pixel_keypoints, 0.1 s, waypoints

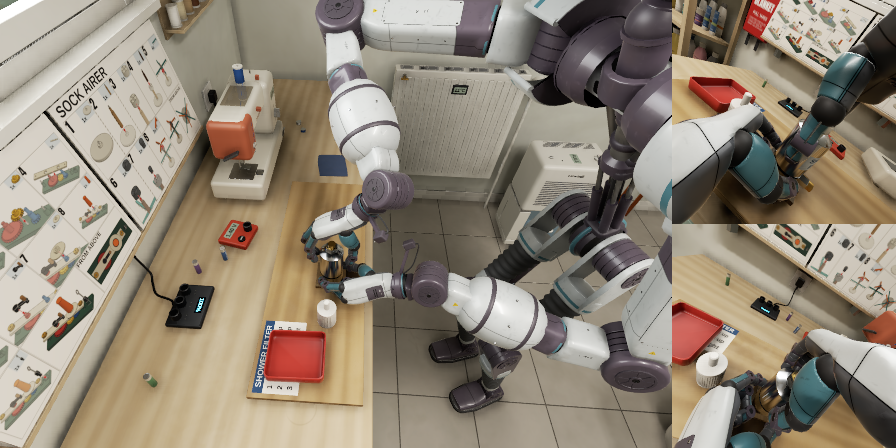R -10 82 937, 0 69 72, -98 -13 12, 67, tips 21 14 153, 30 102 155, 6 102 154. L -4 130 980, -57 -19 80, 77 -46 44, 32, tips 23 -23 153, 21 -95 154, 8 -56 79. Camera 850, 1 -68 -74

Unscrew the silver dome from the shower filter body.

R495498500505561484485533517t500501500m500500500 L526595500503567496492578503t503465491i505532492m500501501
